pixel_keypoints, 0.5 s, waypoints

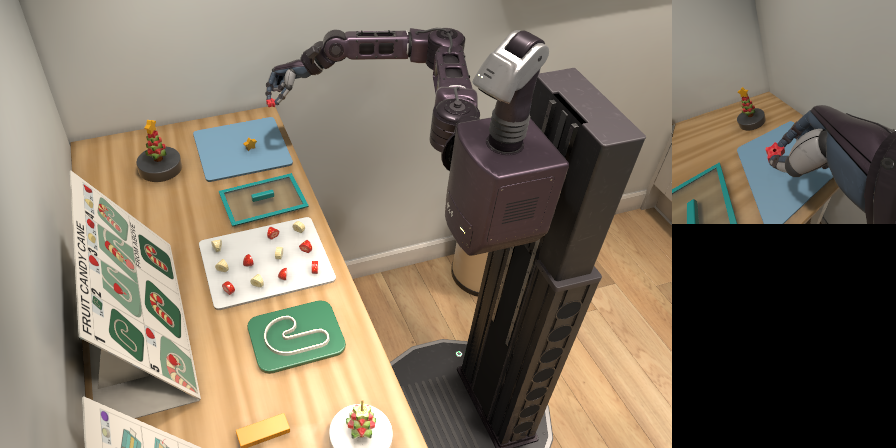R -155 -312 1655, -40 91 8, -82 -40 41, 5, tips 13 27 105, 13 52 105, 6 38 53, -9 35 47, -18 35 43. Base. Camera 1968, 0 -71 -70

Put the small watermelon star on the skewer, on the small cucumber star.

R438277397434356394426355389t501513496i502488496m500500500r500500500l501499501 B500500500
